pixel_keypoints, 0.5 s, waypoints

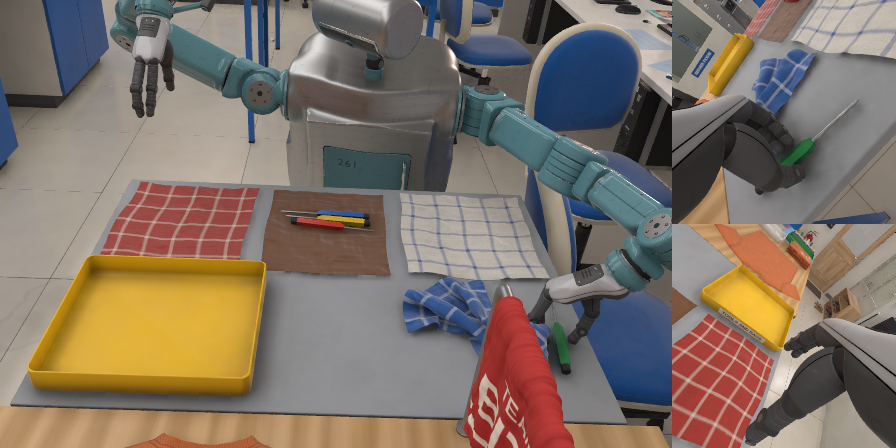R -319 -229 1116, -5 83 56, -13 55 -82, 96, tips 15 -12 123, 21 106 124, 4 106 125. L 348 171 966, -5 87 49, 99 12 -10, 28, tips 15 -25 124, 21 -68 126, 4 -68 125. Base. Camera 685, 5 -83 -56

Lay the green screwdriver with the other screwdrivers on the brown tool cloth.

R315210500334292500311329500 L739572501734669501706664501i500500500m500500500 B500501500
